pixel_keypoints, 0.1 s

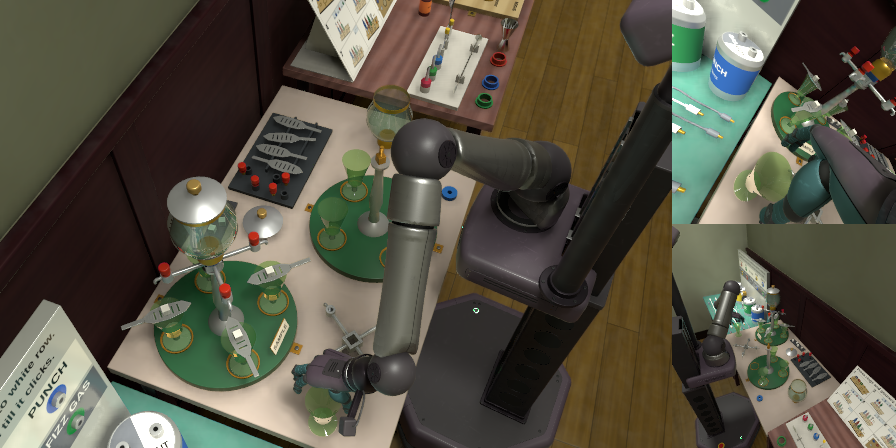R -22 324 1239, -2 59 81, -89 -38 25, 86, tips 15 -3 124, 24 98 126, 6 97 125, -10 40 66, -22 39 59. Base. Camera 1335, 2 -59 -81

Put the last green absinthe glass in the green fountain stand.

R486722515512780513461742514t500500500i500500500m500500500r500500500l500500500
